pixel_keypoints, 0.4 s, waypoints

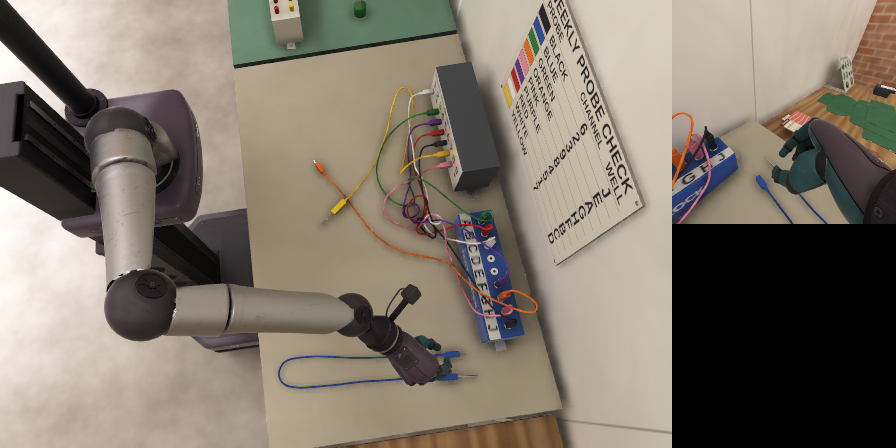R 209 259 991, 56 11 82, 48 76 -44, 8, tips 15 30 125, 15 63 125, 6 43 74, -10 41 66, -21 39 60. Base. Camera 1168, -5 -33 -94

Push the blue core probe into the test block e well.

R557729588589720565590736570t500500500i500500500m500500500r500500499l500500500 B500500500
